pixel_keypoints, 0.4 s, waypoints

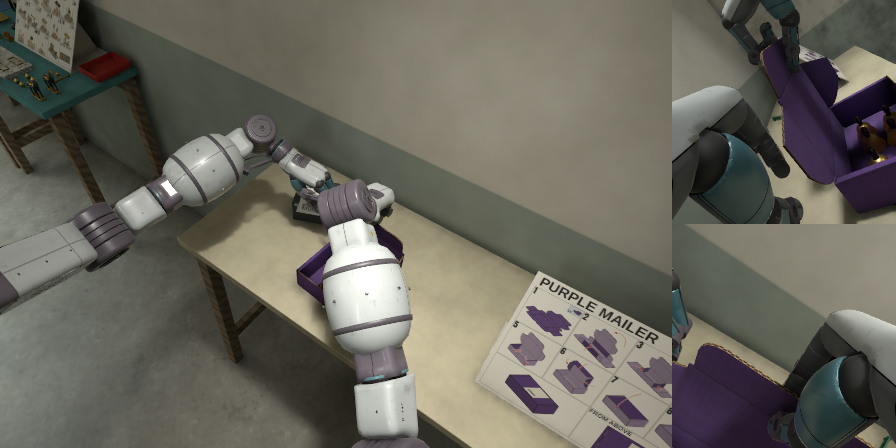R 83 5 1063, 5 56 82, 61 -67 42, 0, tips 22 44 152, 26 60 152, 8 58 83. L -31 -43 1204, 35 73 59, -82 -7 57, 12, tips 22 -36 153, 23 -81 154, 8 -55 92. Base. Camera 1809, 3 -66 -75

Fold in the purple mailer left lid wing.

R535457506532509506537500506t504531487i505475486m500499498 L457435479474486482481485486t500500500i500500500m500500500 B500500500
